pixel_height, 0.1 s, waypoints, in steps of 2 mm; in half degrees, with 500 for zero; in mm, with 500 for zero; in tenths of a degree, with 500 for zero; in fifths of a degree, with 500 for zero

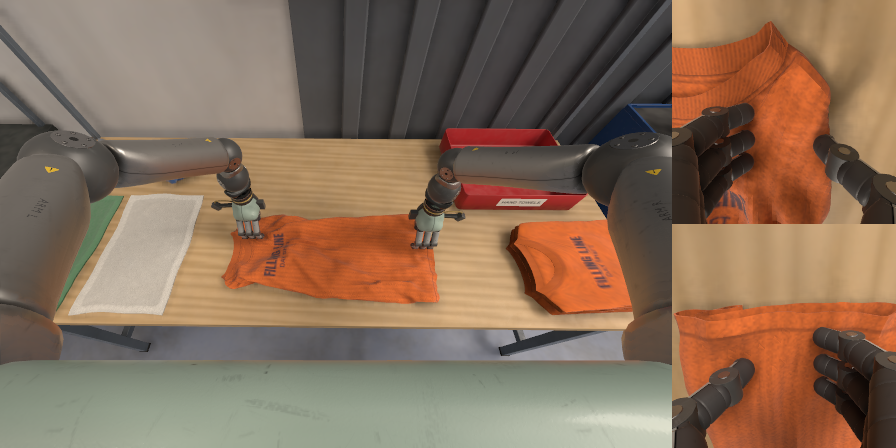R 265 752 437, 0 100 0, 0 0 -100, 47, tips 0 -33 145, 23 31 147, 0 32 146, -23 32 147. L -261 752 472, 0 100 0, 1 0 100, 47, tips 0 33 144, 23 -32 147, 0 -31 146, -23 -32 147. Base. Head 0 57. Camera 1581, 0 84 54, 100 0 0

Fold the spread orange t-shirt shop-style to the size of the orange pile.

R418235412500500500501t500499500i500500500m500500500r500499500 L255225413500499499499t500500500i500500501m500501500r500500501 B500500500 E498500
